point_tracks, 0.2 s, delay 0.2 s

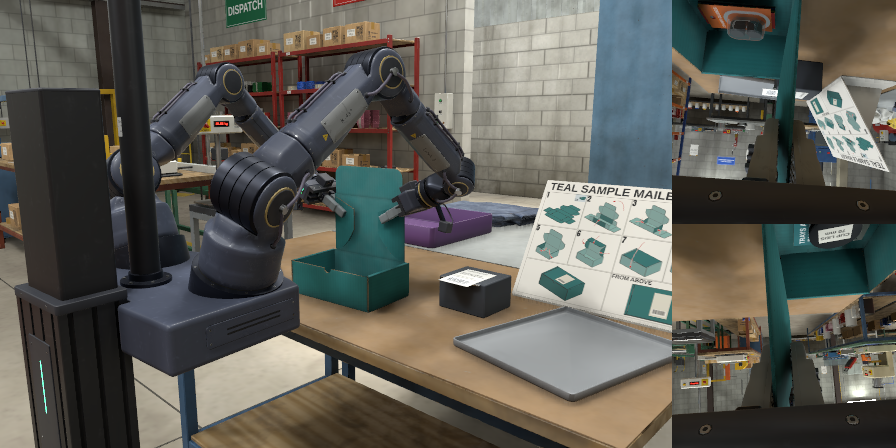R 124 -16 1402, -64 39 66, -66 16 -73, 11. L 20 -32 1495, 65 59 -47, 67 -16 72, 9. Base. Camera 443, -2 -98 -19
0: (422.7, 195.6, 1.323)
1: (389.9, 215.5, 1.414)
2: (382.3, 217.5, 1.391)
10: (313.5, 184.4, 1.552)
11: (346.5, 209.7, 1.505)
12: (339.2, 211.3, 1.485)
base: (0.000, 0.000, 0.000)

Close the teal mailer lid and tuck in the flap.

0: (419.8, 196.5, 1.316)
1: (387.8, 216.1, 1.408)
2: (381.3, 218.3, 1.390)
10: (310.4, 185.6, 1.545)
11: (344.3, 210.2, 1.500)
12: (338.1, 212.2, 1.483)
base: (0.000, 0.000, 0.001)
